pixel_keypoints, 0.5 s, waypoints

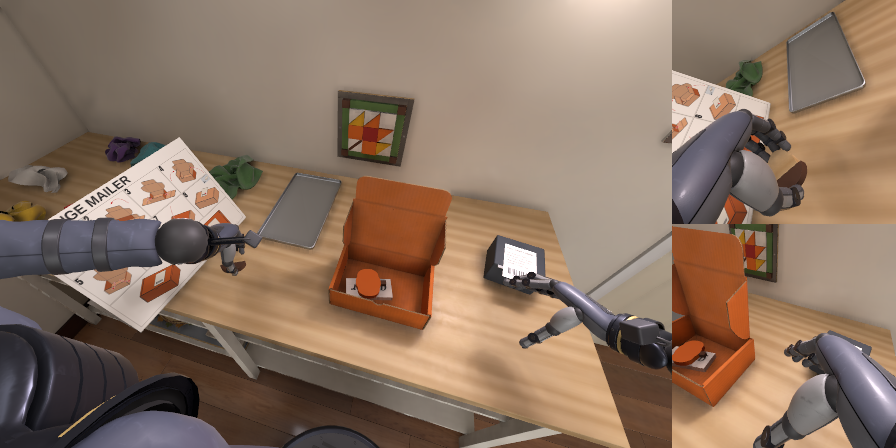R 354 168 528, -54 43 72, 14 -80 58, 96, tips 15 -12 123, 21 106 124, 4 106 125, -13 106 121, -28 104 102. L -233 82 639, 0 68 73, 7 73 -68, 46, tips 14 -15 124, 21 -72 125, 4 -79 125, -13 -73 122, -27 -73 110. Base. Camera 659, 0 -68 -73

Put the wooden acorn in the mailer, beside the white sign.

R755605499688671503673588496t500500500i500500500m500500500r500500500l500499501 L444495517449560523454534506t499484498i500502499m500511497r500502500l500500500 B500500500
